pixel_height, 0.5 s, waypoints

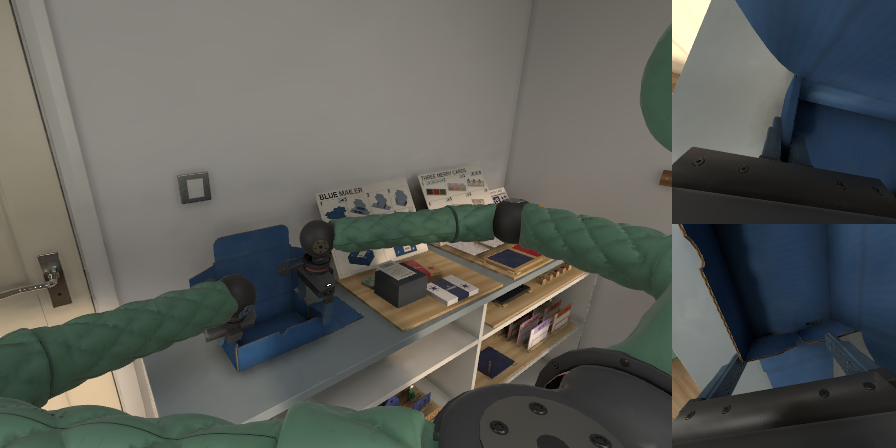R -64 536 830, -9 99 12, -57 -15 81, 110. L -277 565 737, -32 84 44, 82 1 58, 9. Base. Camera 604, 0 34 94, 100 1 0

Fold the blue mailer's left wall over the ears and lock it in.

R313306067500500500500 L224337039501500499496
